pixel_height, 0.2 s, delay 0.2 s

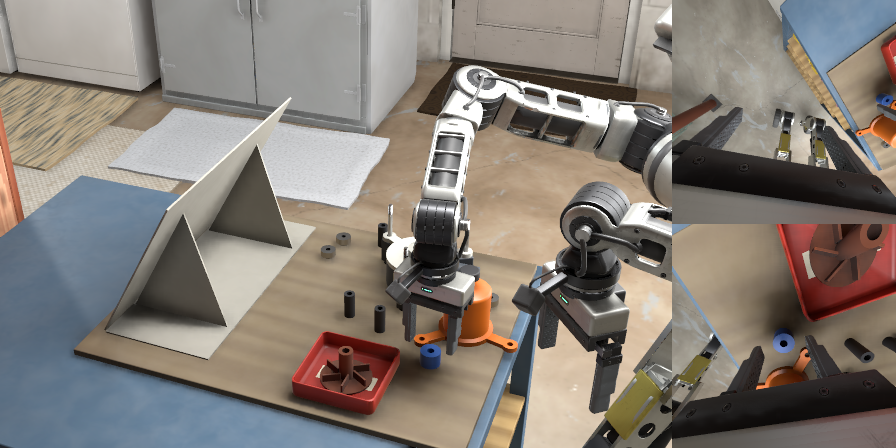R 131 903 1133, 0 100 0, -87 0 49, 58. L 267 729 856, 0 100 0, -31 0 95, 110. Base. Camera 963, -1 52 85, 100 1 0

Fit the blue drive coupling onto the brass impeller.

R429352032500500500490 L571368233 B500500500
